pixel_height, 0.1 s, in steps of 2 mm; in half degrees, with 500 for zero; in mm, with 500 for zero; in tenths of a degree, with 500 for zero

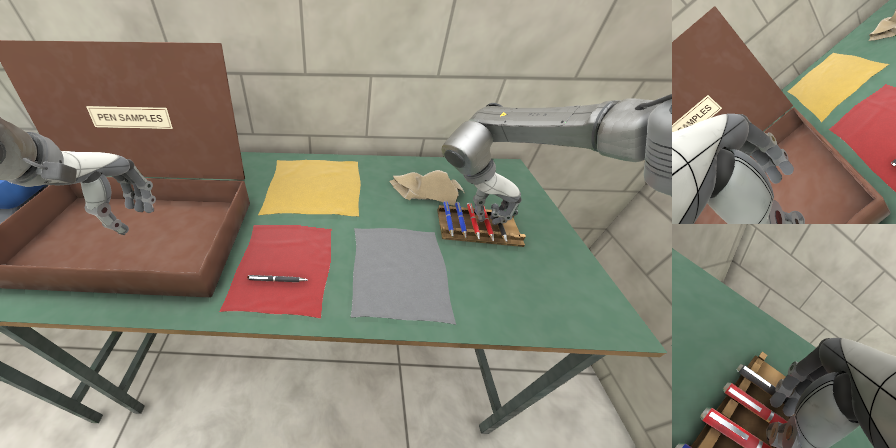R 393 511 565, 5 100 -1, 99 -5 -14, 16, tips 16 35 134, 26 66 136, 7 67 135, -11 43 71. L -348 340 379, 0 100 0, -14 0 -99, 39, tips 14 -23 134, 25 -78 136, 6 -78 135, -11 -79 131. Base. Camera 1372, 0 69 73, 100 0 0

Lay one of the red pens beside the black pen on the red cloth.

R487218427500500500501t499500500i500500500m500500500r500500500 L132215516500500500501t500500500i500499500m500500500r500499500 B500500500
